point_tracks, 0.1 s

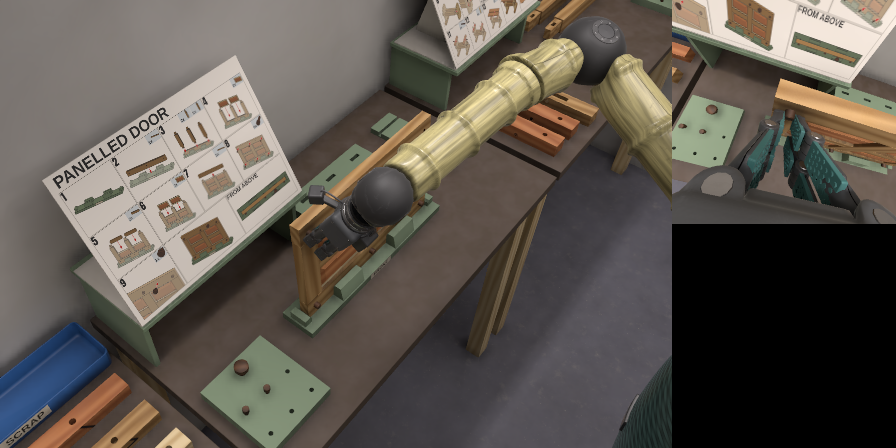R -25 31 1216, -41 31 85, 63 -58 52, 12. Camera 1187, 0 -66 -75
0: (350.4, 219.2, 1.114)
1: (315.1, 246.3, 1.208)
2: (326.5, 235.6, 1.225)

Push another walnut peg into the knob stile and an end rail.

0: (354.2, 221.6, 1.112)
1: (319.8, 245.8, 1.209)
2: (327.1, 239.0, 1.220)
